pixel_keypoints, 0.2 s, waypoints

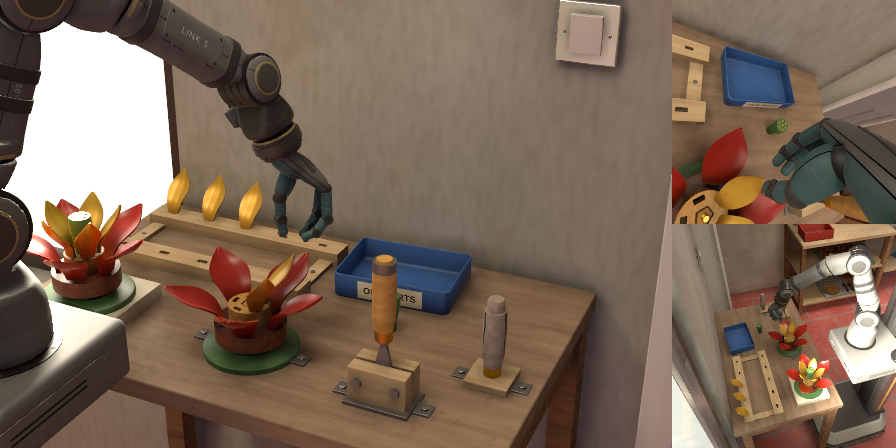R -55 7 1418, -23 93 28, 93 13 33, 17, tips 13 25 105, 18 54 105, 3 54 105. Base. Camera 1592, -1 -90 -43

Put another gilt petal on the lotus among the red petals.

R461340528436466531464465534t500500500i500500500m500500500 B500500500
